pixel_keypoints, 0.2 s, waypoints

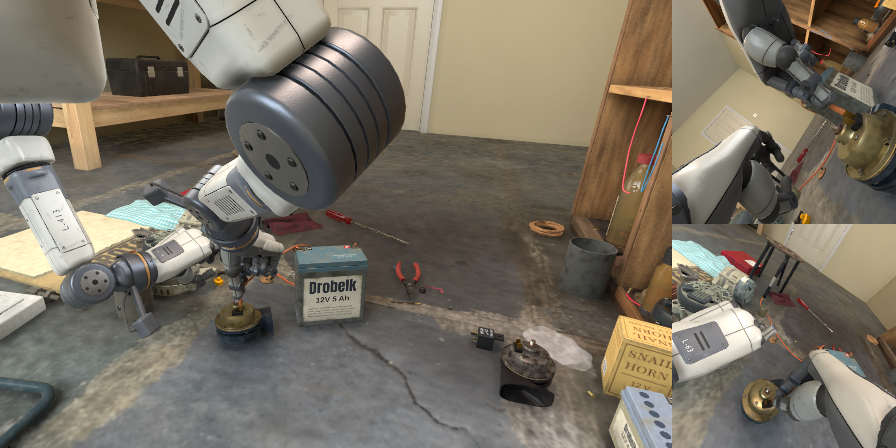R -152 103 640, -17 89 42, 30 -36 88, 0, tips 16 40 125, 17 51 125, 7 45 62, -10 43 56, -22 42 51. L -215 79 740, 28 32 91, -65 76 -6, 11, tips 17 -29 107, 18 -65 108, 6 -44 74, -10 -41 66, -21 -39 60. Camera 441, 4 -93 -37

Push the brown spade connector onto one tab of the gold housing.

R411495501t501520492i504482493m500500500r499500500l501499501 L342537500377573500390550500t500500500i501500500m500500500r500501500l499500499
